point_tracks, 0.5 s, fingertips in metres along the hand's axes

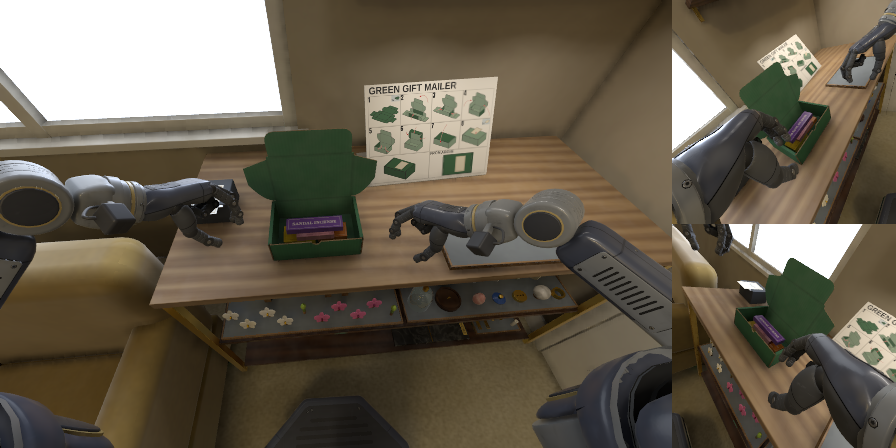R 146 42 542, -32 62 72, -59 -72 37, 50, tips 15 15 124, 24 79 125, 6 80 125, -10 40 66, -21 39 60. L -198 9 474, 32 59 74, -48 77 -41, 36, tips 16 -21 125, 24 -72 126, 6 -72 125, -10 -40 66, -21 -39 59. Base. Head -3 50. Camera 598, 0 -64 -77
0: (442.1, 204.2, 0.456)
1: (418.5, 256.8, 0.529)
2: (395.1, 231.1, 0.555)
3 thumb: (0.015, 0.015, 0.124)
4 index: (0.024, 0.079, 0.125)
5 middle: (0.006, 0.080, 0.125)
6 ring: (-0.010, 0.040, 0.066)
7 little: (-0.021, 0.039, 0.060)
10: (172.1, 180.2, 0.385)
11: (213.8, 240.5, 0.462)
12: (234.4, 215.9, 0.485)
13 thumb: (0.016, -0.021, 0.125)
14 index: (0.024, -0.072, 0.126)
15 middle: (0.006, -0.072, 0.125)
16 ring: (-0.010, -0.040, 0.066)
17 little: (-0.021, -0.039, 0.059)
base: (0.000, 0.000, 0.000)
head: (-0.053, 0.871)

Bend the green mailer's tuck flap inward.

0: (432.8, 145.9, 0.490)
1: (393.7, 195.5, 0.557)
2: (383.7, 177.8, 0.576)
3 thumb: (0.016, 0.030, 0.122)
4 index: (0.024, 0.069, 0.125)
5 middle: (0.006, 0.069, 0.124)
6 ring: (-0.010, 0.040, 0.063)
7 little: (-0.021, 0.039, 0.058)
10: (175.1, 136.5, 0.440)
11: (228.4, 190.7, 0.510)
12: (239.4, 167.6, 0.534)
13 thumb: (0.016, -0.021, 0.124)
14 index: (0.023, -0.072, 0.126)
15 middle: (0.006, -0.073, 0.125)
17 little: (-0.022, -0.039, 0.060)
